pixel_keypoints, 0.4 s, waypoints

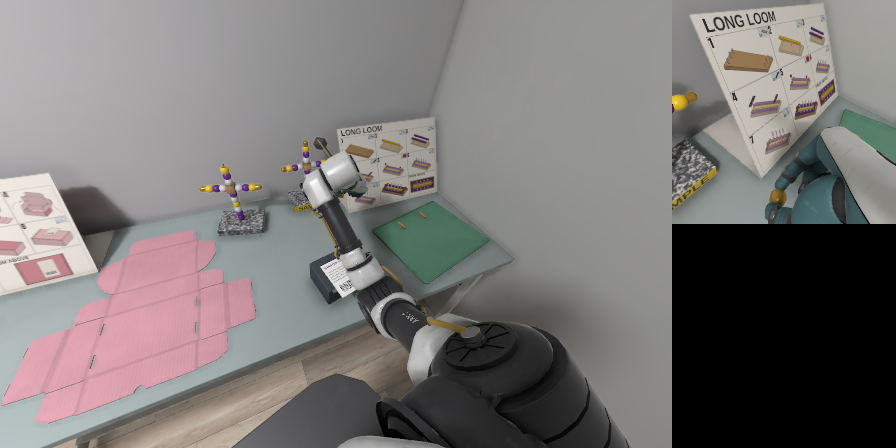R 20 -102 739, -32 39 86, 76 -44 48, 5, tips 16 31 124, 16 59 126, 7 44 69, -10 41 61, -21 40 56. Base. Head -35 41. Camera 628, 4 -71 -70

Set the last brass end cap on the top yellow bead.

R490398485474439478477435474t501508498i501492498m500500496r500501496l500500497 B500500500 E500500
